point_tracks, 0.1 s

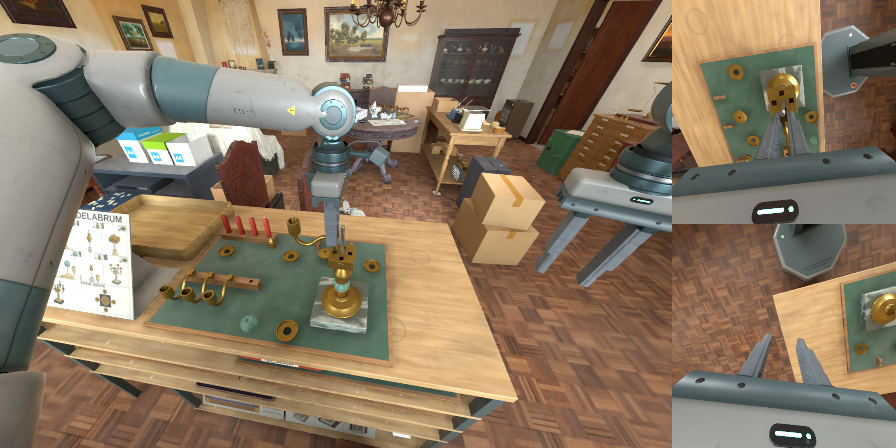R 391 80 385, 0 80 60, -85 -31 42, 46. L -9 30 503, 0 80 60, -15 60 -79, 13. Base. Camera 1444, 0 -80 -60
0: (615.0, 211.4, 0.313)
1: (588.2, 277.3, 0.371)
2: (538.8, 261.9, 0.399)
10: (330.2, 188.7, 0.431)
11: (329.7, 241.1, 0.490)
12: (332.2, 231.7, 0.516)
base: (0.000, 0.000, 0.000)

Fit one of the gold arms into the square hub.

0: (615.0, 211.4, 0.313)
1: (588.3, 277.3, 0.371)
2: (538.8, 261.9, 0.399)
10: (330.4, 190.8, 0.433)
11: (330.3, 240.6, 0.498)
12: (331.8, 234.9, 0.514)
